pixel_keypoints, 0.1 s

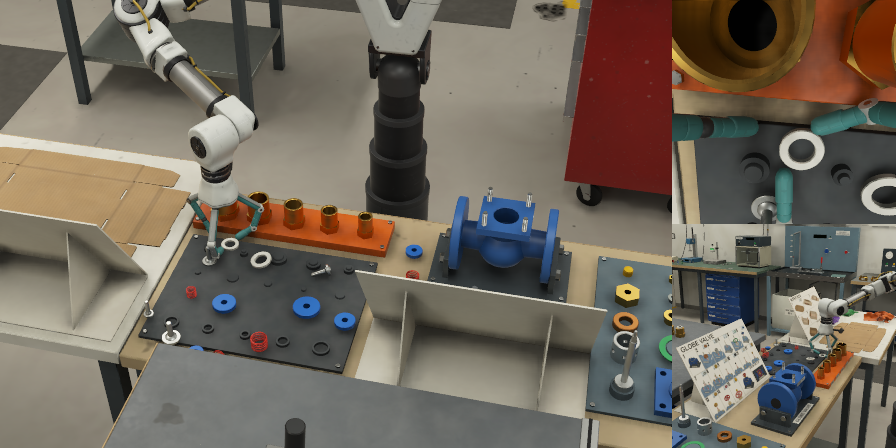R -239 56 2208, 2 76 65, 78 40 -49, 48, tips 0 -30 168, 27 16 168, -27 15 167. Base. Camera 1445, -2 -76 -65

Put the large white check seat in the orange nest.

R384473501380530500400546501t500505500i495497500m505497500 B500500500
